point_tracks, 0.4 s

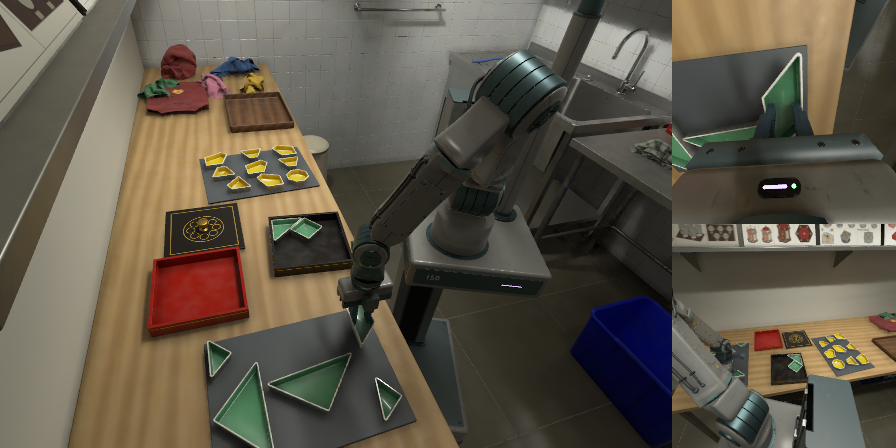R 57 213 873, -6 77 64, 95 -15 26, 24. Base. Camera 802, 6 -76 -64
0: (365.0, 280.3, 0.797)
1: (350.4, 317.2, 0.868)
2: (368.4, 313.2, 0.879)
base: (0.000, 0.000, 0.000)

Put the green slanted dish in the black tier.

0: (328.3, 247.2, 0.864)
1: (316.4, 283.7, 0.935)
2: (335.6, 280.5, 0.947)
